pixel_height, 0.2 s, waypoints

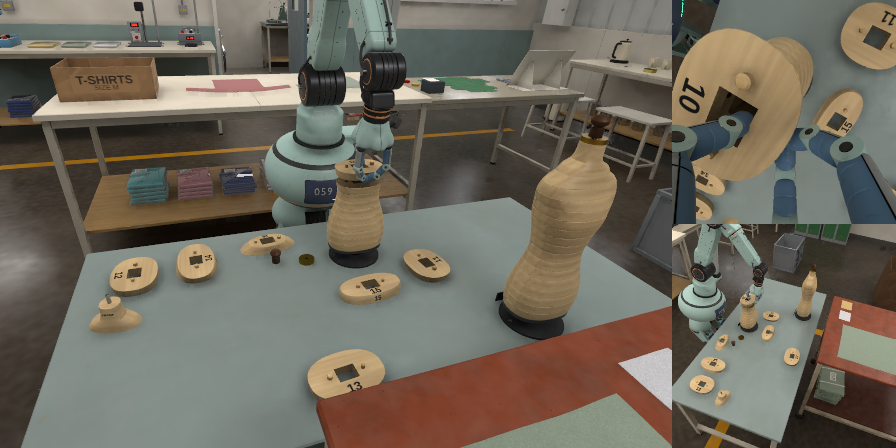R 86 380 909, -5 99 16, 32 17 -93, 17, tips 0 -36 146, 5 4 144, -5 4 144. Base. Camera 635, 2 49 87, 100 -3 0

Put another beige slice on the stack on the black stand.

R365177250501500500501t500520493i480488485m520486484 B500500500
